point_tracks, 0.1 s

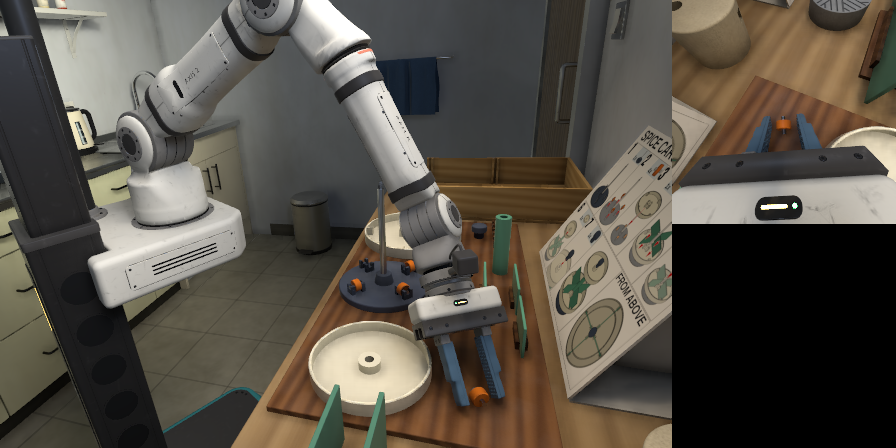R 175 206 519, 19 92 -33, -98 14 -16, 36. Base. Camera 428, -8 -92 -38
0: (449.9, 294.7, 0.559)
1: (497.9, 385.8, 0.524)
2: (456.1, 395.2, 0.515)
base: (0.000, 0.000, 0.000)

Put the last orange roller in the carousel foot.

0: (449.9, 294.9, 0.559)
1: (484.7, 389.0, 0.521)
2: (469.7, 392.4, 0.518)
